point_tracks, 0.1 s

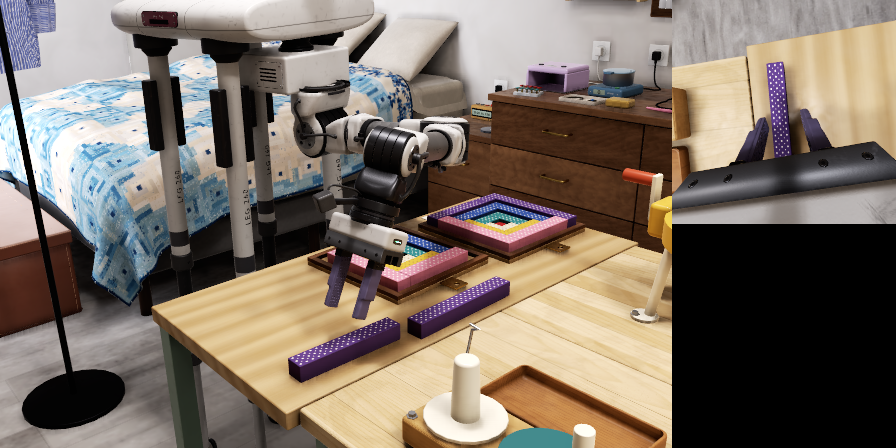R 15 114 1003, -28 96 4, -69 -23 68, 46. Camera 1391, -4 -94 -35
0: (369.3, 221.9, 0.998)
1: (362.2, 310.8, 0.981)
2: (329.6, 296.4, 1.026)

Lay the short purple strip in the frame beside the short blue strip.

0: (370.5, 236.2, 0.986)
1: (359.6, 326.0, 0.970)
2: (330.1, 309.6, 1.019)
